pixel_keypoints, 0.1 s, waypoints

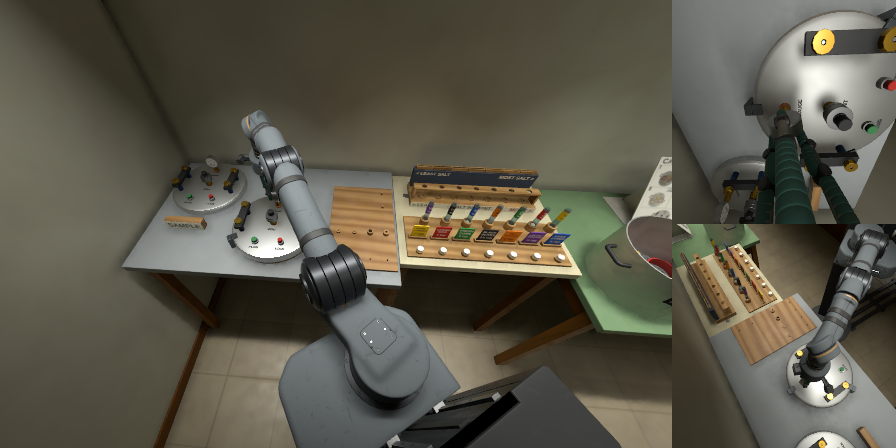R -241 -121 1012, -4 55 84, 59 69 -42, 34. Base. Head -28 51. Camera 834, 0 -63 -78

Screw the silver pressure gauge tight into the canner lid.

R432419501437445501438458501 B500500500 E502500
